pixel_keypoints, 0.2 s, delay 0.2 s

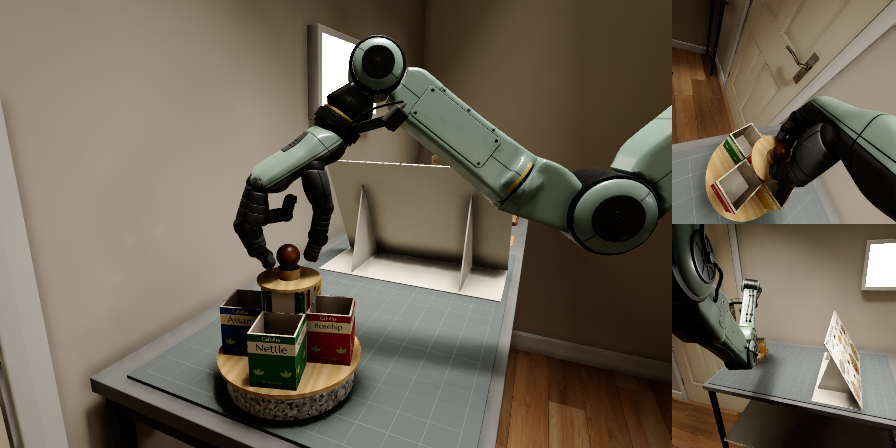R -62 36 547, 0 96 27, -97 7 -25, 39, tips 19 27 149, 31 85 150, 8 85 150, -14 48 80. Base. Camera 375, 0 -97 -26

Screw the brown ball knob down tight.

R449403504464531522438545480t500505500i500495500m500495500r500500500 B500500500
